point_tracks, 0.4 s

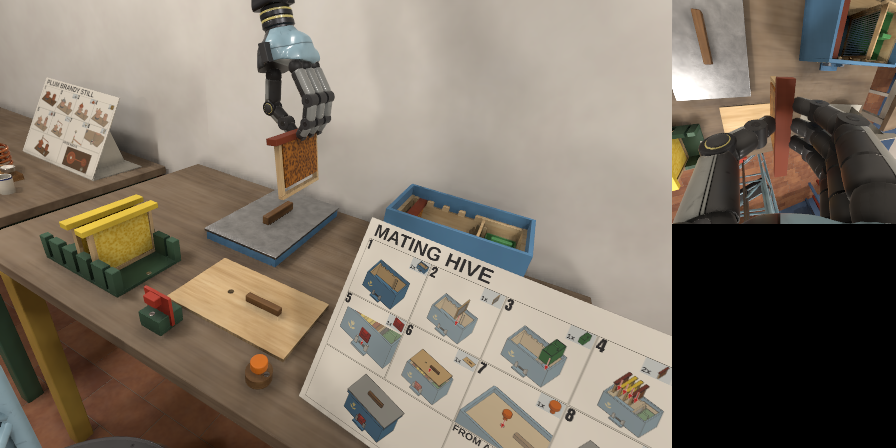R -69 -192 708, 19 93 33, 86 0 -50, 16, tips 0 -22 175, 30 18 178, 0 18 178, -30 18 178. Base. Camera 514, 11 -87 -49
0: (285.7, 60.8, 0.669)
1: (292.8, 127.1, 0.718)
2: (307.8, 124.6, 0.699)
3: (0.000, -0.022, 0.175)
4: (0.030, 0.018, 0.178)
5: (0.000, 0.018, 0.178)
6: (-0.030, 0.018, 0.178)
base: (0.000, 0.000, 0.000)

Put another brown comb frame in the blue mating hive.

0: (340.2, 64.4, 0.674)
1: (347.0, 129.5, 0.719)
2: (356.6, 128.0, 0.709)
3: (0.000, 0.005, 0.162)
4: (0.030, 0.003, 0.172)
5: (0.000, 0.003, 0.172)
6: (-0.030, 0.003, 0.173)
